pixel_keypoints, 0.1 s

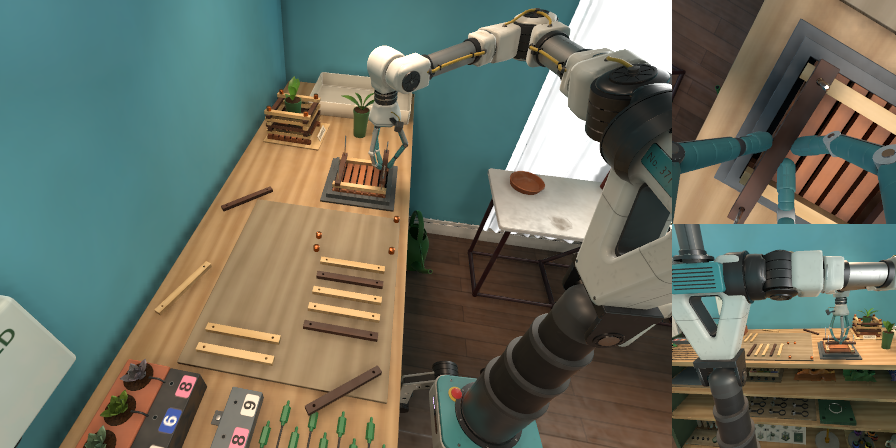R 140 -178 1075, 6 69 72, -98 -8 17, 15, tips 0 -17 200, 9 8 198, -10 8 198. Base. Camera 721, 3 -70 -71

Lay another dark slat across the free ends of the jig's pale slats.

R546368516548419516542418514t500506498i498495498m503496499 B500500500
